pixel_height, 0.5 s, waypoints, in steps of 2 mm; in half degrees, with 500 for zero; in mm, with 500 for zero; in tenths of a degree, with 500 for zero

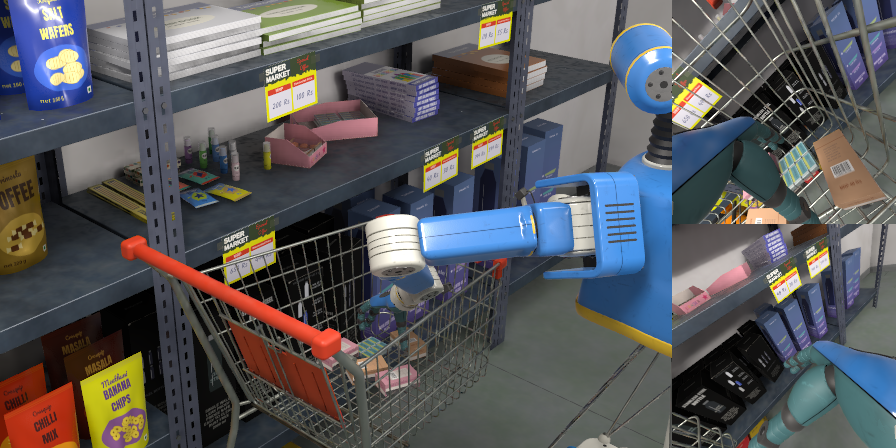R 326 970 1896, -86 50 -7, 10 31 94, 96, tips 15 -12 123, 21 106 124, 4 106 125. L 103 1110 1728, -4 100 3, 70 5 -71, 96, tips 15 12 123, 21 -106 124, 4 -106 125. Base. Camera 1728, 0 43 90, 100 1 0

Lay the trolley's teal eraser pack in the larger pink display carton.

R476244379500500500500 L376345290498501497500
